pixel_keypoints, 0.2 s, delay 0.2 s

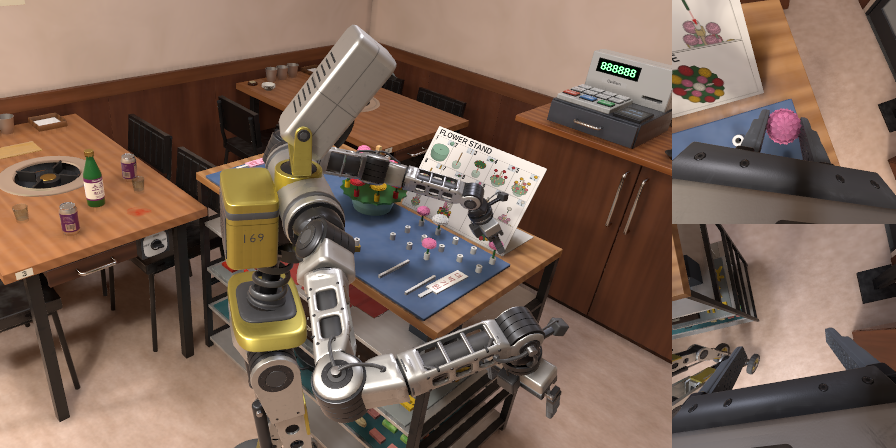R 335 302 1079, 24 65 72, 68 41 -60, 110. L 482 63 1786, 48 67 56, 24 51 -83, 41. Base. Camera 1000, 7 -86 -51

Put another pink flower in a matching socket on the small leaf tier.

R682699500 L637463501655511503647498499 B500500500
